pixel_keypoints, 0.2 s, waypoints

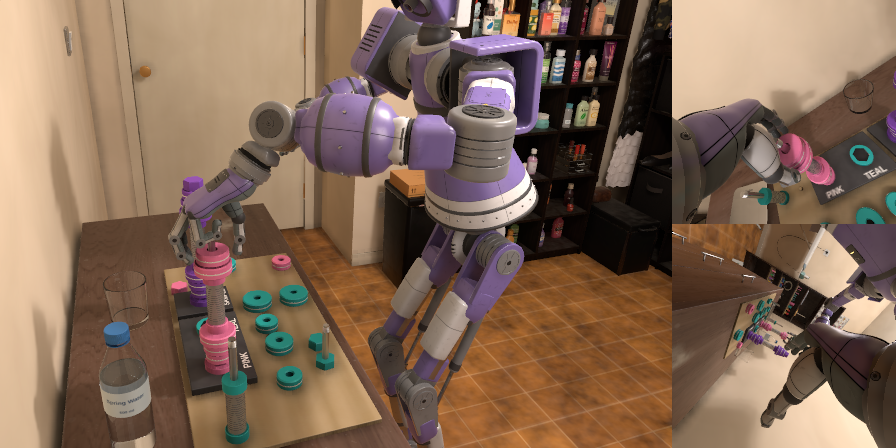R -173 -213 1571, -80 36 -48, 59 35 -72, 96, tips 15 -12 123, 21 106 124, 4 106 125, -13 107 122. L -194 42 913, -2 91 42, 94 -12 32, 60, tips 15 -9 124, 24 -85 125, 6 -84 125, -10 -41 62. Base. Camera 677, 3 -91 -42

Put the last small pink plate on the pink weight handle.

R472362500t500500500r500500500 L370408491400513491352522492t500498500i500502500m500502500r500501503 B500500500
